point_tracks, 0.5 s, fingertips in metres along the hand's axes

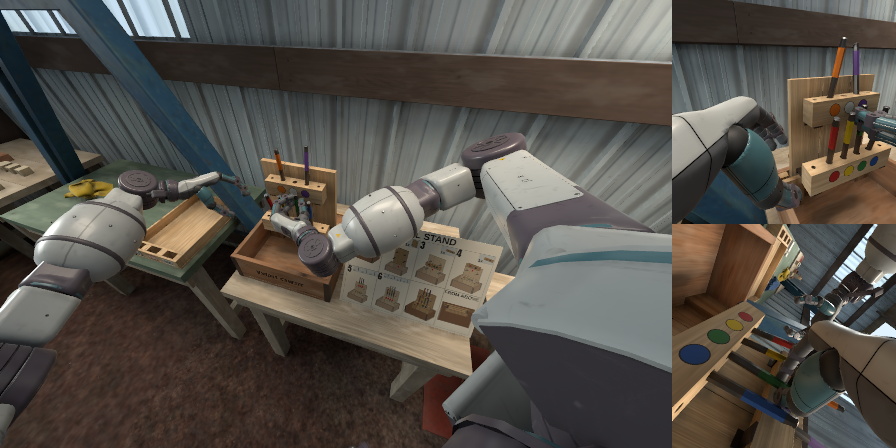R -128 -68 716, 11 -69 71, -99 -5 10, 8, tips 22 43 153, 29 72 154, 5 71 154. L -337 -74 763, 63 52 57, -37 85 -37, 69, tips 21 -13 153, 30 -102 154, 6 -103 154. Base. Head -32 44. Camera 735, 0 -72 -69
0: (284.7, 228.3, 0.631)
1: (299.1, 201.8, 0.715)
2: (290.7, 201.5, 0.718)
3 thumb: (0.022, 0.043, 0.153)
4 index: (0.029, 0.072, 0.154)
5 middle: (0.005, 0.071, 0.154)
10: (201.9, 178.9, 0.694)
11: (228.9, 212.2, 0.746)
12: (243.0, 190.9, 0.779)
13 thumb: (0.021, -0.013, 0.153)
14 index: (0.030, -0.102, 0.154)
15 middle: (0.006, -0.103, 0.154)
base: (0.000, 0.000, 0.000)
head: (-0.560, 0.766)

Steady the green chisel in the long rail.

0: (286.2, 230.4, 0.634)
1: (298.1, 203.4, 0.718)
2: (292.0, 203.3, 0.720)
3 thumb: (0.022, 0.048, 0.152)
4 index: (0.029, 0.069, 0.153)
5 middle: (0.006, 0.069, 0.153)
10: (201.9, 178.9, 0.694)
11: (229.0, 212.3, 0.746)
12: (243.0, 190.9, 0.779)
